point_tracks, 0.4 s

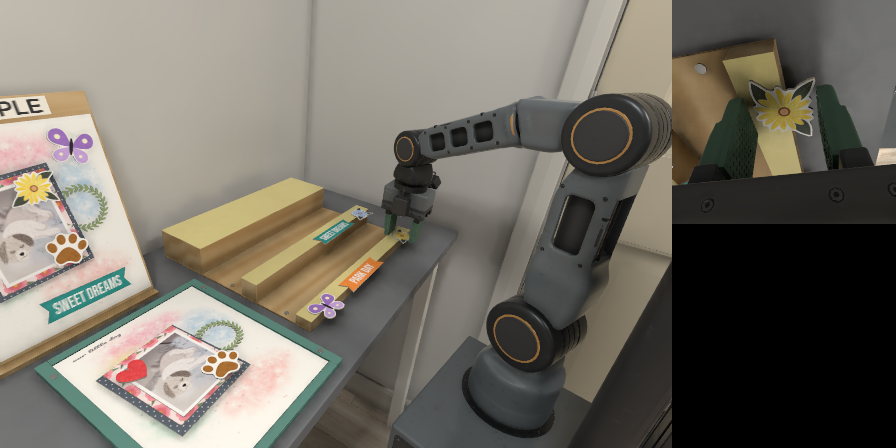R 145 16 845, -8 89 46, 84 31 -44, 46. Base. Camera 416, 8 -89 -45
0: (410.8, 178.9, 0.790)
1: (387.6, 225.6, 0.860)
2: (415.5, 235.2, 0.830)
base: (0.000, 0.000, 0.000)

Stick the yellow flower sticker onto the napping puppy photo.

0: (410.1, 180.1, 0.792)
1: (388.0, 227.0, 0.860)
2: (414.2, 235.9, 0.832)
